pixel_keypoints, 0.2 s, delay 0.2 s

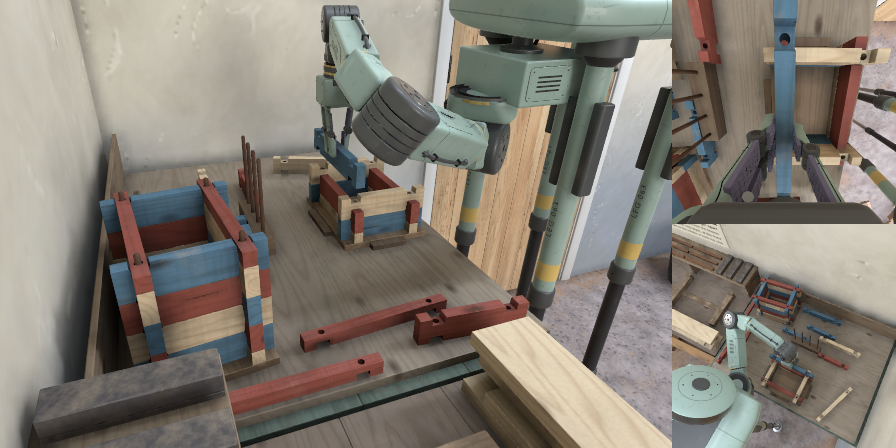R 4 -171 1035, -2 88 47, 93 -15 32, 19. Base. Camera 1340, 1 -88 -47

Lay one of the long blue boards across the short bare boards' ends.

R502310506494392507507391504 B500500500
